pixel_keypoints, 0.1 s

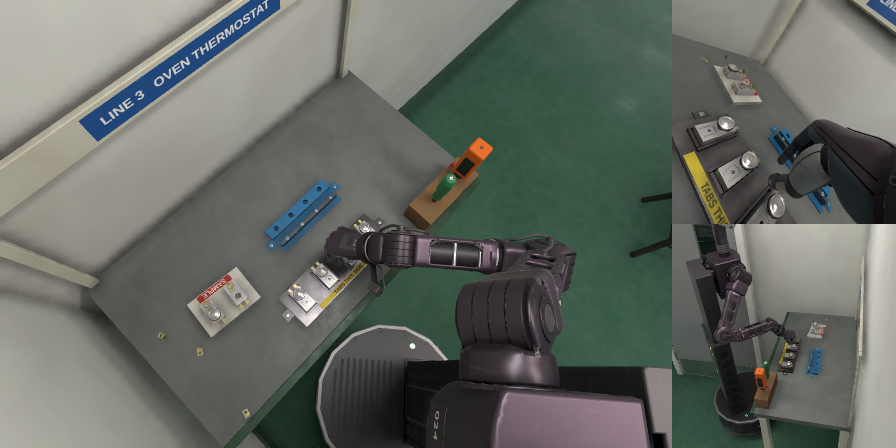R -2 73 933, -15 32 94, -91 -41 0, 6, tips 13 26 105, 13 53 105, 5 37 62, -8 34 55, -18 33 50. Base. Camera 1824, 6 -32 -95

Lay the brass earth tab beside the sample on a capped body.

R478548483479571485470569484t500500500i500500500m500500500r500500500l500500500 B500500500
